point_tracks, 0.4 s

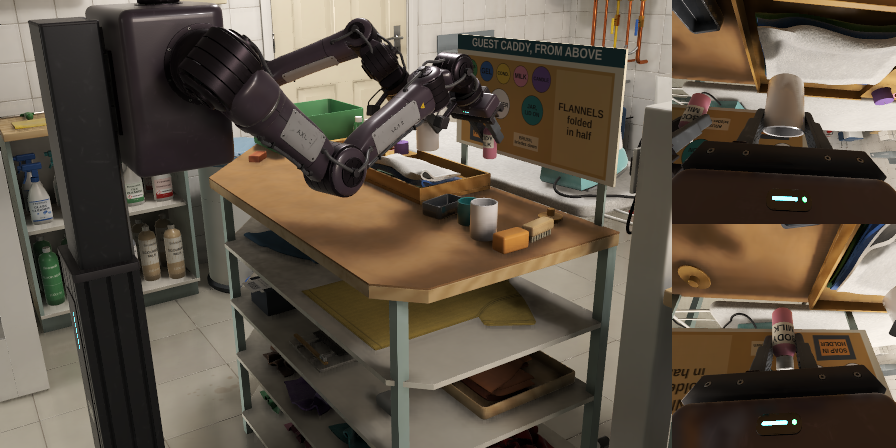R 344 -197 1574, 52 56 65, -65 -24 72, 30. L 220 -235 1680, 60 59 54, -48 -28 83, 54. Base. Camera 528, -4 -94 -34
0: (468.6, 98.0, 1.497)
1: (499.2, 136.1, 1.556)
2: (481.0, 132.8, 1.592)
10: (400.5, 88.7, 1.615)
11: (419.1, 121.4, 1.711)
12: (437.4, 126.6, 1.650)
base: (0.000, 0.000, 0.000)

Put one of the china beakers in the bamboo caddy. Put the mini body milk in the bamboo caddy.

0: (468.1, 97.7, 1.497)
1: (498.2, 135.6, 1.557)
2: (481.0, 132.5, 1.591)
10: (400.0, 88.4, 1.615)
11: (419.1, 121.2, 1.710)
12: (436.5, 126.2, 1.651)
base: (0.001, 0.097, -0.002)
